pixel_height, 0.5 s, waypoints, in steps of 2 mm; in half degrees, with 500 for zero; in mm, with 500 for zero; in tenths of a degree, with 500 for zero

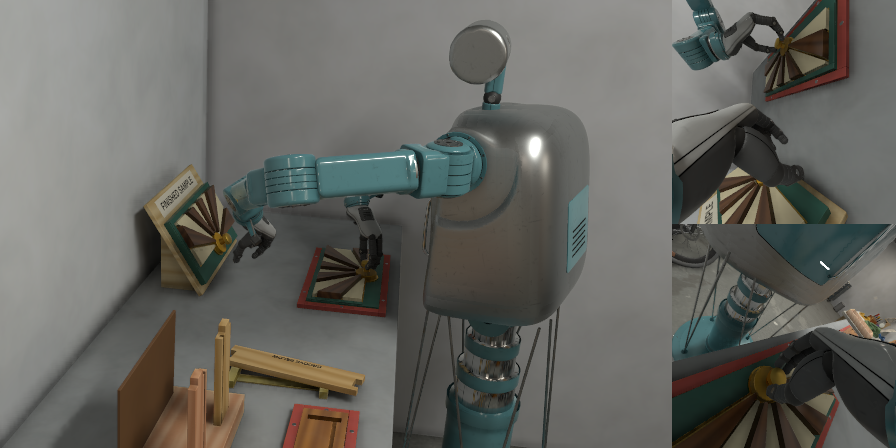R 130 708 1730, 0 100 0, 37 0 -93, 27, tips 15 26 125, 24 68 126, 6 69 126. L -160 666 1609, -41 88 26, -66 -8 -75, 26, tips 15 -18 124, 15 -75 126, 7 -44 74. Base. Camera 1529, 2 34 94, 100 -7 0

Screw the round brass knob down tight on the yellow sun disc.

R366260410500582500482t501509498i499492499m500495499 L246255431t500500500i500500500m500500499 B500500500
